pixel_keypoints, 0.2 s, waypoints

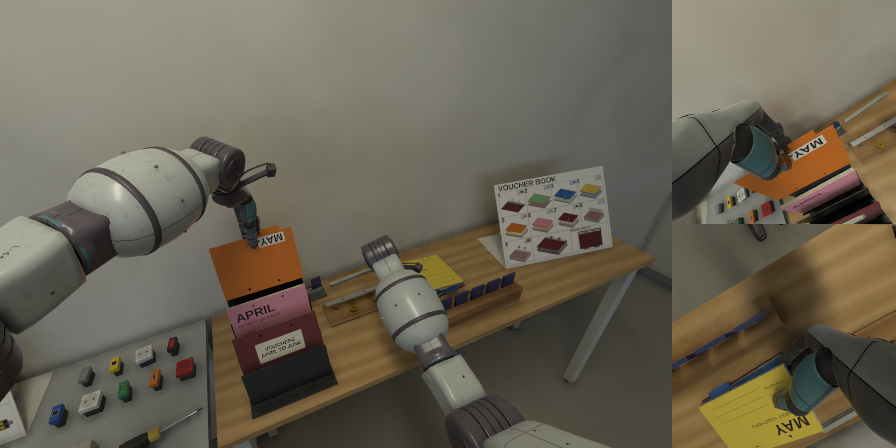R 239 210 1028, 62 6 78, -28 95 15, 34, tips 21 31 153, 33 86 155, 9 85 154. L -213 39 810, 15 91 38, 30 32 -90, 0, tips 21 -49 153, 35 -65 154, 7 -66 154. Base. Camera 822, -10 -83 -55

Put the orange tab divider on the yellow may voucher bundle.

R550607491572587491566614492t500500500i500498500m500500500 L408442489421514485419507494t503471488i496514494m500514493 B500501500
